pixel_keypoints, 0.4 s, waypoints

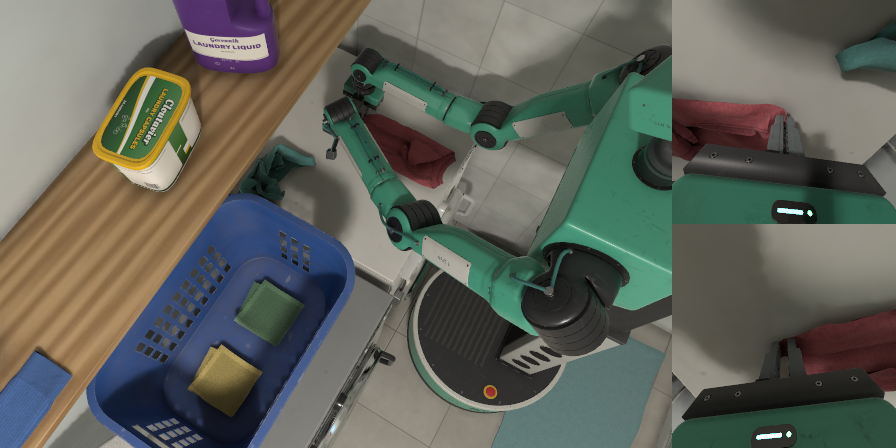R 76 -340 1621, -4 41 91, 85 49 -18, 12. L 29 -239 1557, 8 19 98, -87 -48 16, 3. Base. Camera 1403, -2 -36 -93

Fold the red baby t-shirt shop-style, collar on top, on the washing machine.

R526294502519329501525334502 L506354500506375500511378500 B500500500
